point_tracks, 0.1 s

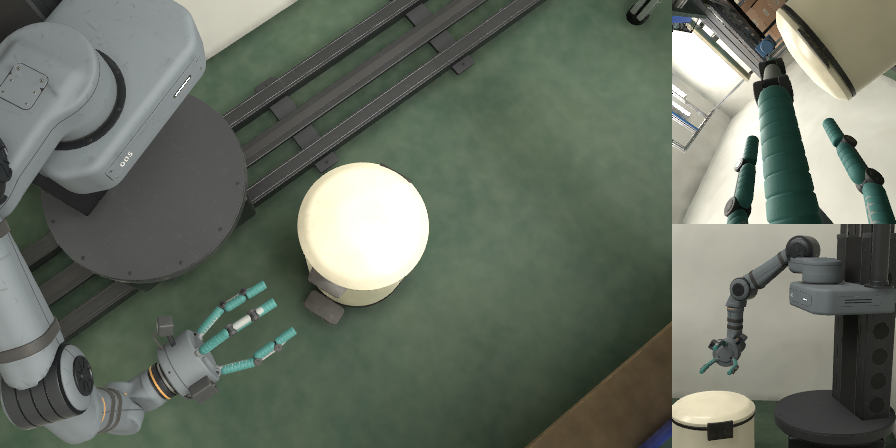R -106 144 982, 83 -54 14, 0 24 97, 96. Base. Camera 1416, 0 -24 -97
0: (212.4, 346.8, 0.965)
1: (269.1, 303.6, 0.925)
2: (276.1, 310.2, 1.038)
base: (0.000, 0.000, 0.000)

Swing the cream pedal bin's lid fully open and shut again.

done
